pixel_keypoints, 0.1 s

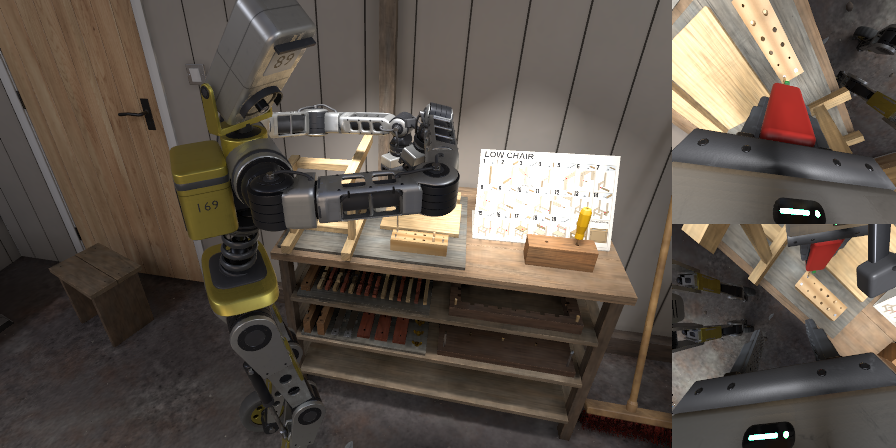R 201 -114 1187, -18 66 73, 79 -35 50, 58. L 196 -109 1369, 3 83 55, -86 30 -41, 42. Base. Camera 1620, -4 -85 -53

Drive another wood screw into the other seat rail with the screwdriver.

R587384500 L563393501554450502567443499
